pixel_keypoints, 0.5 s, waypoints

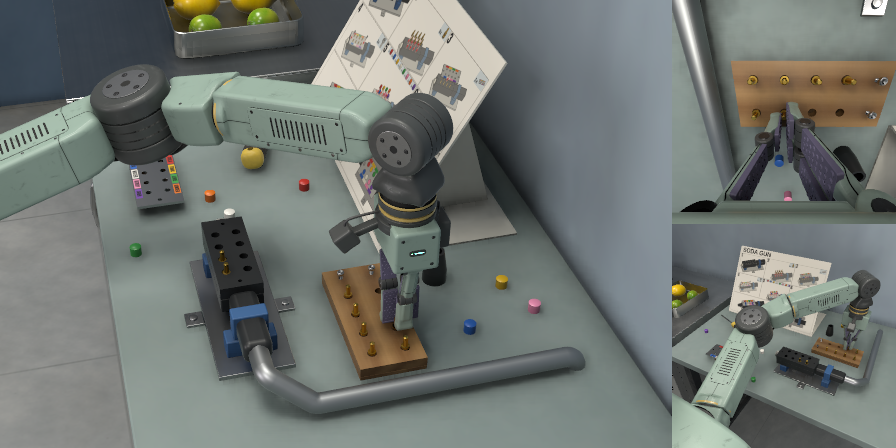R 77 103 1310, 0 80 60, -25 -58 77, 5. Camera 905, 0 -80 -60

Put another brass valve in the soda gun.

R569488491567620493562605490
